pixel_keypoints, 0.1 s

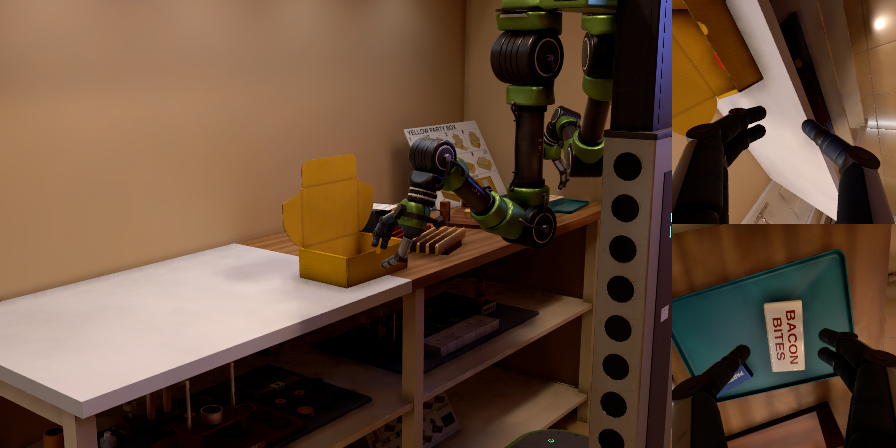R 724 -140 2910, 13 93 33, 73 13 -67, 75, tips 0 -47 145, 12 46 146, -12 45 147. L 103 60 1838, -49 67 57, 19 71 -68, 39, tips 0 29 146, 12 -28 146, -12 -28 147. Base. Camera 563, -1 -98 -21

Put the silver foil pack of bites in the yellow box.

R709393501700442500722446502t500503500i500498500m500498500 L577484500550558499544523501t500500500i500500500m500500500 B500500500
